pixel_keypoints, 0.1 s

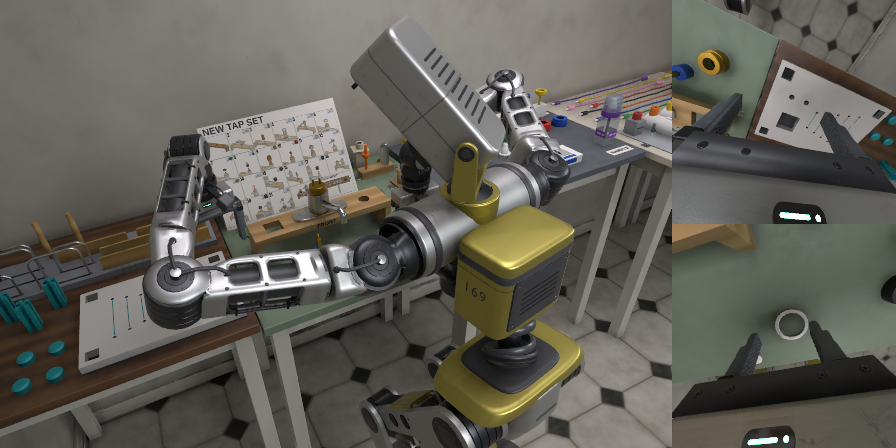R 202 10 1203, 8 82 57, 91 -29 29, 68. L -248 42 960, 8 82 56, -83 37 -42, 110. Base. Camera 1535, -8 -82 -56

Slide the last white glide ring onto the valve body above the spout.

R583452504567519504595504504 L365454500 B500500500
